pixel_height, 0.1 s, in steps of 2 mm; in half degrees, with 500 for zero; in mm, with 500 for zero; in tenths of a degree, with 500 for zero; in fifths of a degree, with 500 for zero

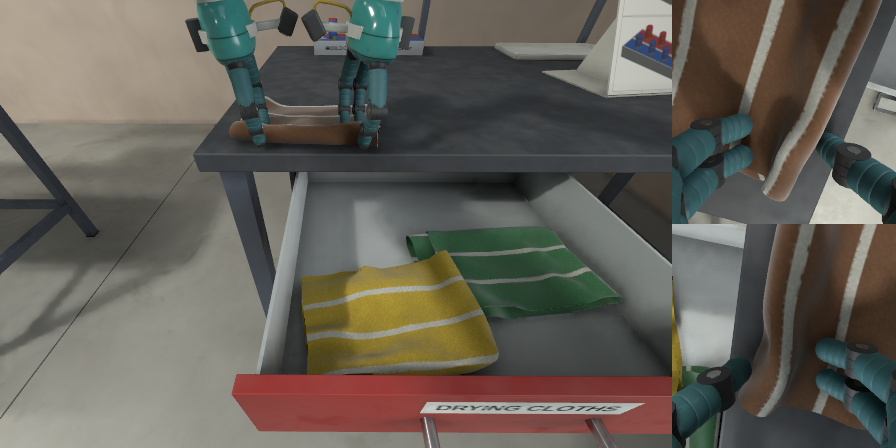R 32 168 395, -10 100 0, -23 -3 97, 42, tips 0 -30 146, 12 29 147, -12 29 147. L -115 169 400, 9 99 4, 24 2 -97, 42, tips 0 30 146, 12 -29 147, -12 -29 147. Base. Head 0 42. Camera 1040, 0 67 74, 100 0 0

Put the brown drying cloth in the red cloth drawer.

R357127435500500500501t500500500i500500500m500500500 L256127434500500500499t500500500i500500500m500500500 B500500500 E500499
